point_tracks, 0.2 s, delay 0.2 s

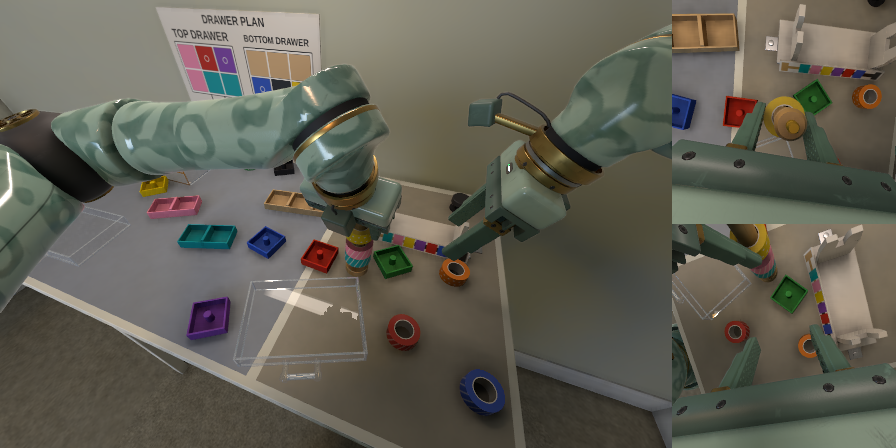R 168 12 353, -36 55 75, 41 -63 66, 61. L 37 3 395, 19 38 90, 88 33 -33, 44. Base. Head 8 45. Camera 389, 0 -71 -70
0: (539.5, 170.7, 0.263)
1: (452.9, 252.4, 0.327)
2: (458.7, 214.1, 0.380)
10: (346.9, 184.7, 0.287)
11: (378.1, 232.0, 0.384)
12: (340.1, 218.1, 0.406)
base: (0.000, 0.000, 0.000)
head: (0.141, 0.779)

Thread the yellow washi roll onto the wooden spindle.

0: (539.4, 170.7, 0.263)
1: (452.8, 252.5, 0.326)
2: (458.6, 214.1, 0.380)
10: (346.5, 191.3, 0.294)
11: (382.2, 238.0, 0.389)
12: (335.6, 220.6, 0.415)
